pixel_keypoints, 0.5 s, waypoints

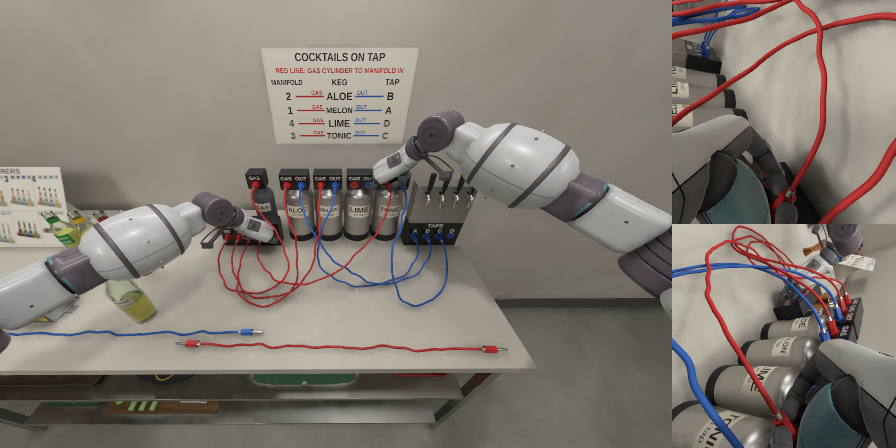R 170 -125 744, 16 24 96, -98 16 13, 3, tips 28 40 135, 28 71 136, 9 55 78. L -276 52 841, -21 24 95, -97 -19 -16, 2, tips 28 -41 135, 29 -71 137, 9 -55 79. Base. Head 0 38. Camera 607, 0 -79 -62

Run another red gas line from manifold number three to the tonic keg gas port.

R552412466555437471545440473t499498500i499503500m500500502 L418504410418513422428516424t500502500i500497500m500500502 B500500500
